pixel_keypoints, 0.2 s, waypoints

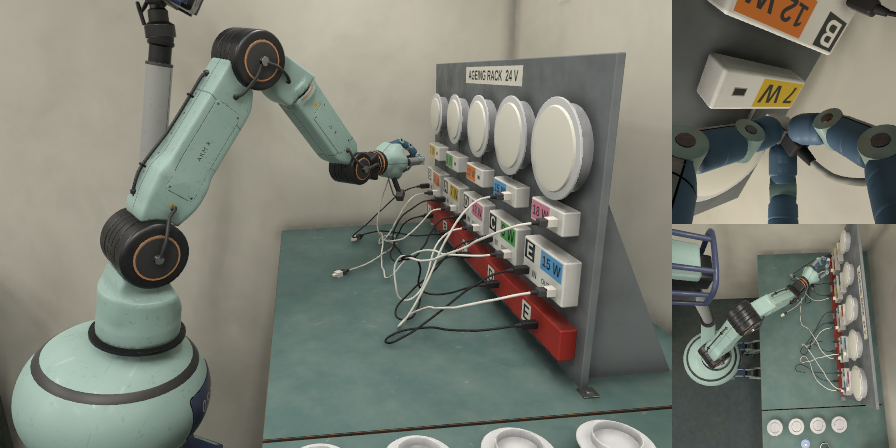R 203 -174 1326, 68 -19 71, -73 -21 64, 6, tips 0 -10 144, 11 6 144, -11 5 144. Base. Camera 1252, -4 -96 -29

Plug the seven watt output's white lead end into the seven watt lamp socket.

R557406503589398502583397499t500500500i479497488m522496486 B500500500
